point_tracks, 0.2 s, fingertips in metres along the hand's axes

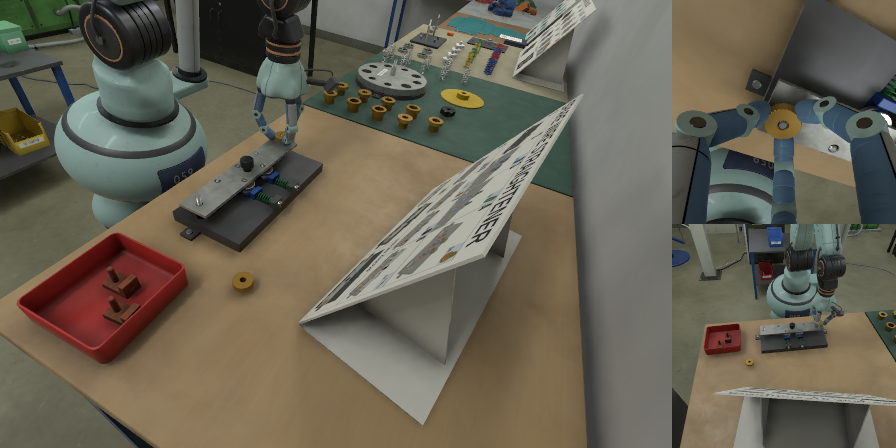R -110 -183 699, -12 72 68, -53 53 -66, 23, tips 0 -20 146, 17 9 146, -17 10 146. Base. Camera 423, 12 -72 -68
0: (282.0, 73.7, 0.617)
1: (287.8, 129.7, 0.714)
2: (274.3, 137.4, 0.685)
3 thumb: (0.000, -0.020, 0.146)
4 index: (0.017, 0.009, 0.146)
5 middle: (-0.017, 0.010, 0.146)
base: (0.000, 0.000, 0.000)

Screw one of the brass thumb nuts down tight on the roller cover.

0: (281.6, 73.5, 0.618)
1: (287.1, 132.4, 0.706)
2: (274.2, 134.5, 0.693)
3 thumb: (0.000, -0.006, 0.140)
4 index: (-0.001, 0.000, 0.137)
5 middle: (-0.002, -0.002, 0.137)
